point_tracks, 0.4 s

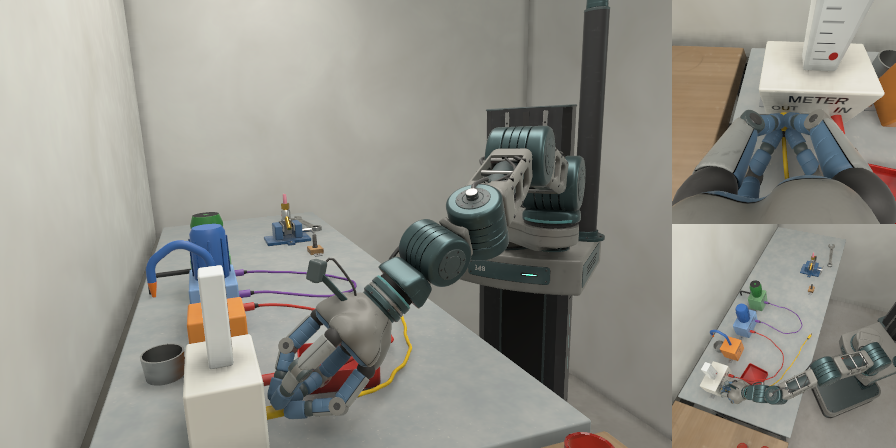R -62 215 606, -72 68 -10, 22 36 91, 5, tips 0 -9 158, 10 0 159, 0 16 156, -16 0 156. Base. Camera 391, -6 -98 -21
0: (355.0, 327.6, 0.618)
1: (282.3, 394.9, 0.595)
2: (288.7, 395.8, 0.618)
3: (0.000, -0.009, 0.158)
4: (0.010, 0.000, 0.159)
5: (0.000, 0.016, 0.156)
6: (-0.016, 0.000, 0.156)
base: (0.000, 0.000, 0.000)

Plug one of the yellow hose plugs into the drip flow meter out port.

0: (336.4, 329.5, 0.622)
1: (262.7, 394.9, 0.601)
2: (268.3, 395.8, 0.619)
3: (0.000, -0.001, 0.154)
4: (-0.001, 0.000, 0.153)
5: (0.000, 0.008, 0.153)
6: (-0.010, 0.000, 0.153)
base: (0.000, 0.000, -0.001)
